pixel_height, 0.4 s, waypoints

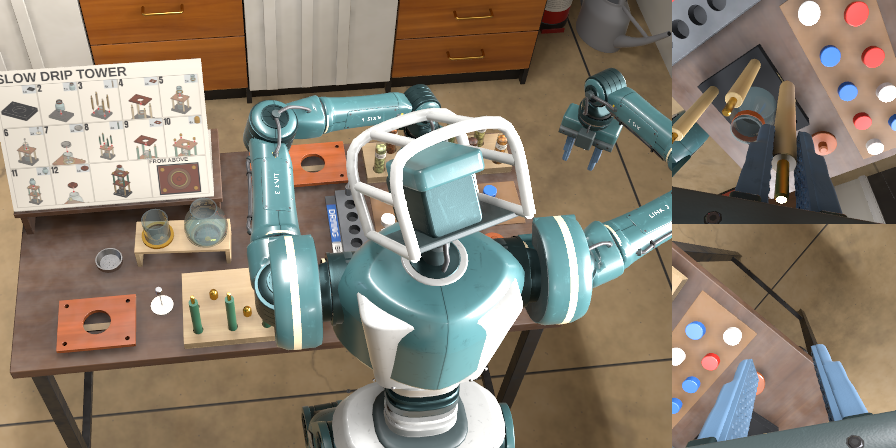R 545 1488 1254, 0 100 -1, 88 0 -47, 44. L 219 1493 1186, 12 99 -11, 61 1 79, 17. Base. Camera 1708, 2 81 59, 100 -3 0

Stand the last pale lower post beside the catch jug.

R579158220 L456208171500494500483
